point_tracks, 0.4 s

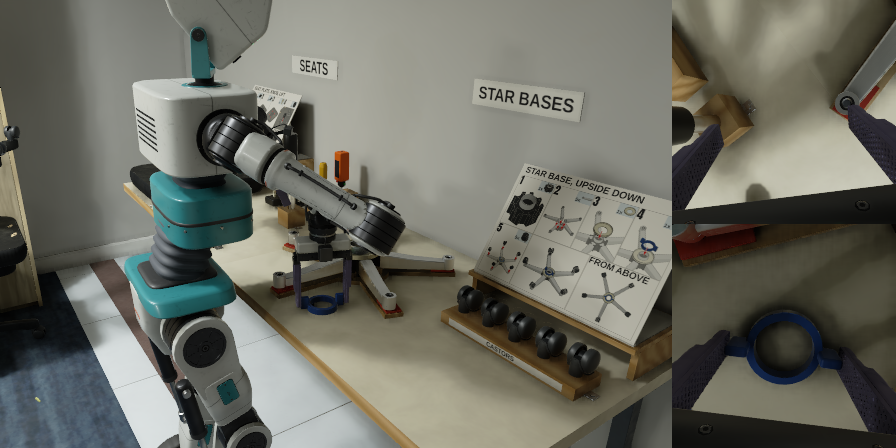R -35 188 1394, -1 93 36, 97 -7 21, 109. L -160 -105 1754, 31 78 55, 11 55 -83, 128. Base. Camera 692, 1 -94 -35
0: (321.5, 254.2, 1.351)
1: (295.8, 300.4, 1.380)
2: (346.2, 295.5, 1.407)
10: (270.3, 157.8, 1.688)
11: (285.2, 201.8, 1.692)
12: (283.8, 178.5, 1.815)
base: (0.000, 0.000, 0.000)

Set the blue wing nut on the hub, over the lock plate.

0: (321.5, 248.6, 1.345)
1: (297.7, 295.0, 1.375)
2: (344.4, 290.5, 1.401)
